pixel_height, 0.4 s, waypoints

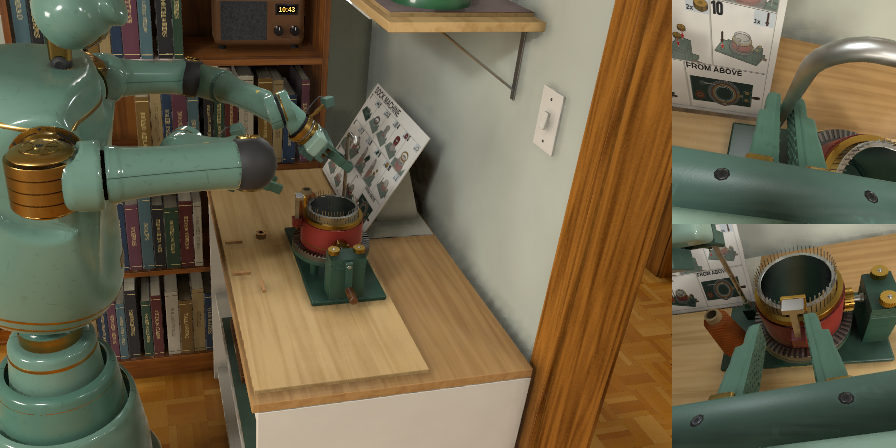R -96 657 1376, 84 46 30, 34 -2 -94, 34. L 63 675 1532, 75 65 12, 18 -2 -98, 8. Base. Camera 882, 3 48 88, 100 -6 0

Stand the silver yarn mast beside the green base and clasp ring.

R273183225500500500500 L345165206500500500492 B500500500
